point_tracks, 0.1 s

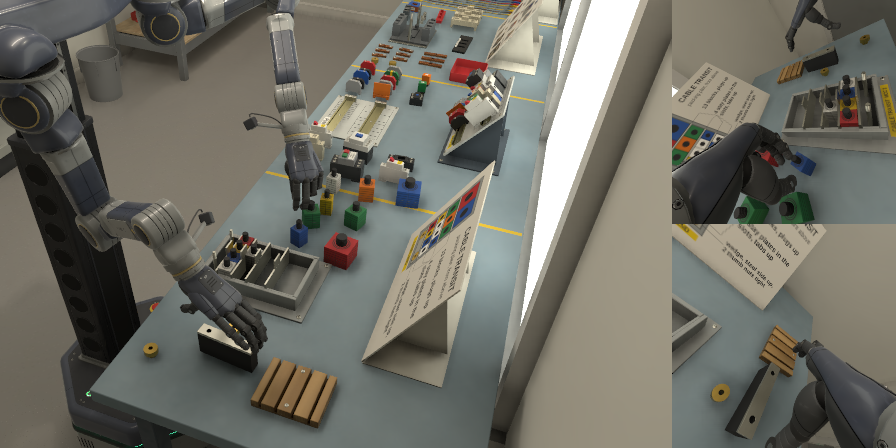R -210 195 1108, -9 82 57, 91 30 -29, 96, tips 15 -36 106, 21 130 107, 4 130 108, -12 131 105, -31 124 85. L -91 -56 1403, -5 78 62, -32 -60 73, 21, tips 15 -29 124, 24 -65 126, 7 -65 126, -10 -40 66, -21 -39 59. Base. Camera 960, 5 -77 -63
0: (220.4, 278.8, 1.040)
1: (195.6, 317.3, 1.125)
2: (249.0, 339.1, 1.091)
3: (0.015, -0.036, 0.106)
4: (0.021, 0.130, 0.107)
5: (0.004, 0.130, 0.108)
6: (-0.012, 0.131, 0.105)
7: (-0.031, 0.124, 0.085)
10: (296.8, 155.8, 1.328)
11: (293.8, 194.4, 1.418)
12: (298.6, 204.3, 1.388)
13: (0.015, -0.029, 0.124)
14: (0.024, -0.065, 0.126)
15: (0.007, -0.065, 0.126)
16: (-0.010, -0.040, 0.066)
17: (-0.021, -0.039, 0.059)
base: (0.000, 0.000, 0.000)

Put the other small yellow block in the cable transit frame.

0: (220.5, 278.6, 1.040)
1: (195.6, 317.3, 1.125)
2: (249.0, 339.0, 1.092)
3: (0.015, -0.036, 0.107)
4: (0.021, 0.129, 0.107)
7: (-0.031, 0.124, 0.084)
10: (306.5, 149.6, 1.351)
11: (301.7, 188.2, 1.439)
12: (309.2, 197.4, 1.411)
16: (-0.010, -0.041, 0.066)
